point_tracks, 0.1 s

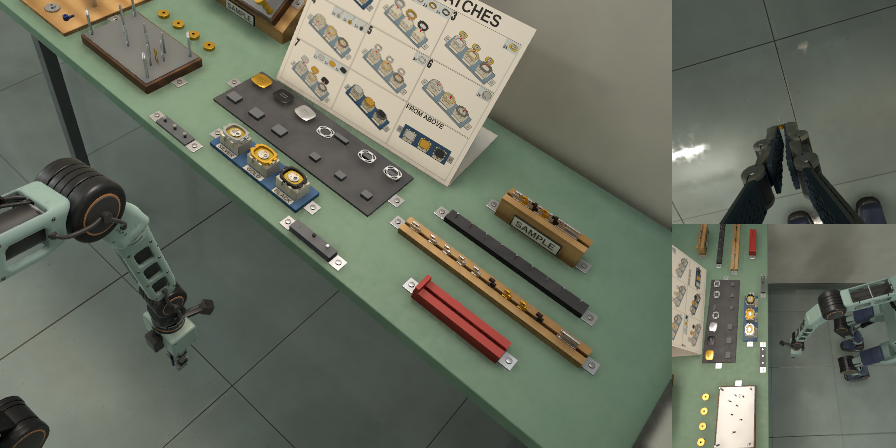R -350 302 1337, -11 62 78, 74 58 -36, 5. Base. Camera 1616, 11 -62 -78
0: (171.2, 333.5, 1.243)
1: (173.3, 355.5, 1.341)
2: (180.5, 362.9, 1.332)
base: (0.000, 0.000, 0.000)

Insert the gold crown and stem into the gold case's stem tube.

0: (170.2, 329.0, 1.228)
1: (173.1, 352.3, 1.325)
2: (179.0, 358.3, 1.318)
